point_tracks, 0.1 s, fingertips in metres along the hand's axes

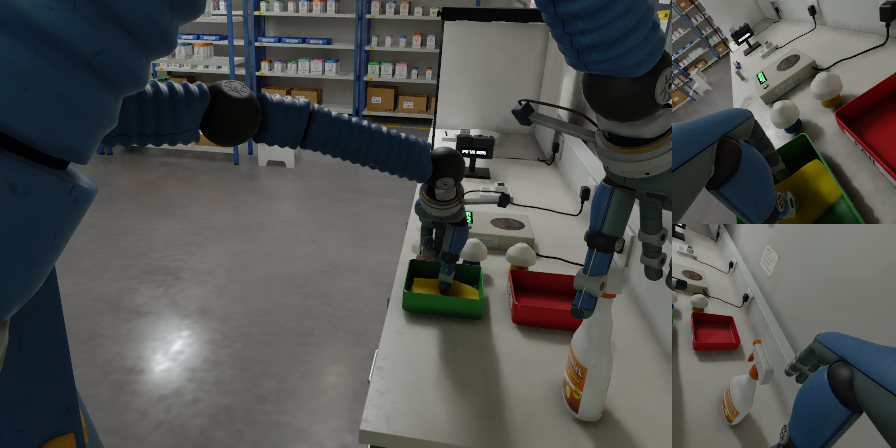R 387 81 757, -2 93 37, 84 -19 52, 154, tips 26 -17 196, 37 167 199, 7 168 200, -22 168 194. L 248 124 1288, -4 96 28, -20 27 -94, 9, tips 26 -50 198, 28 -100 201, 11 -71 116, -18 -65 101. Camera 626, 2 -93 -37
0: (645.0, 198.6, 0.713)
1: (585.5, 300.4, 0.712)
2: (660.0, 268.8, 0.802)
3 thumb: (0.026, -0.017, 0.196)
4 index: (0.037, 0.167, 0.199)
5 middle: (0.007, 0.168, 0.200)
6 ring: (-0.022, 0.168, 0.194)
10: (449.8, 227.0, 1.254)
11: (444.3, 279.8, 1.275)
12: (444.6, 275.2, 1.302)
13 thumb: (0.026, -0.050, 0.198)
14 index: (0.028, -0.100, 0.201)
15 middle: (0.011, -0.071, 0.116)
16 ring: (-0.018, -0.065, 0.101)

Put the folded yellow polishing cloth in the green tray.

0: (645.0, 198.6, 0.713)
1: (585.5, 300.4, 0.712)
2: (660.1, 268.8, 0.802)
10: (450.1, 225.5, 1.254)
11: (444.7, 278.1, 1.278)
12: (445.1, 272.2, 1.309)
13 thumb: (0.026, -0.047, 0.198)
14 index: (0.029, -0.103, 0.200)
15 middle: (0.011, -0.071, 0.119)
16 ring: (-0.018, -0.065, 0.106)
